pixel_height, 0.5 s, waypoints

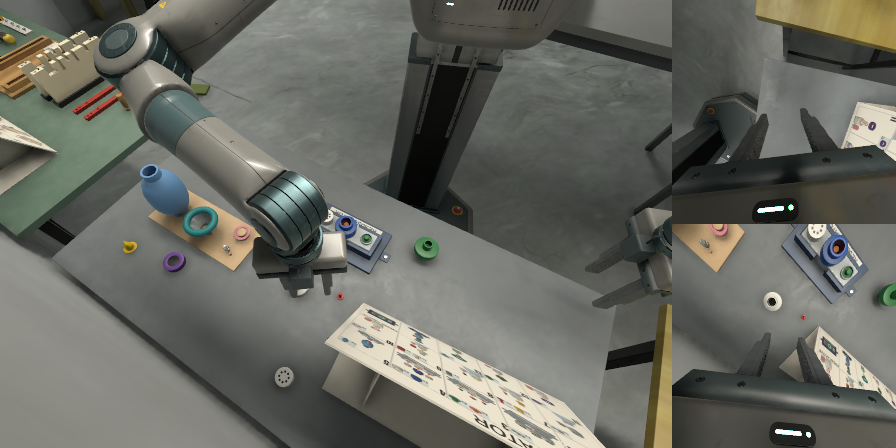R -60 559 202, 0 100 1, 100 0 7, 49. L 484 592 215, 0 100 0, -21 0 -98, 60. Base. Camera 713, -2 86 52, 100 2 0

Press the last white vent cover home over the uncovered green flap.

R280373047498437500500 L598284121 B500500500
